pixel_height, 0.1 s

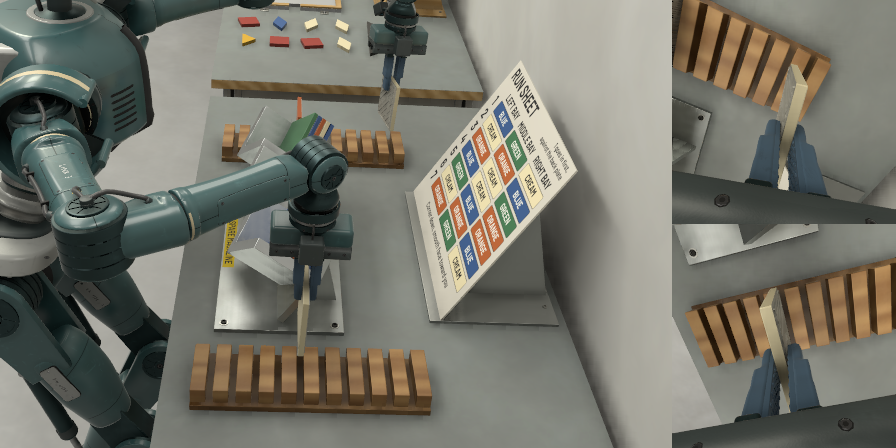R 12 806 1084, -3 100 5, 100 3 4, 9. L 170 808 1815, -5 100 -4, 97 6 22, 9. Base. Camera 982, 4 54 84, 100 -7 0

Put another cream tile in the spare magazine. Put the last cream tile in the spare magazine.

R305272194510501507491 L380079188496461514491 B500500500
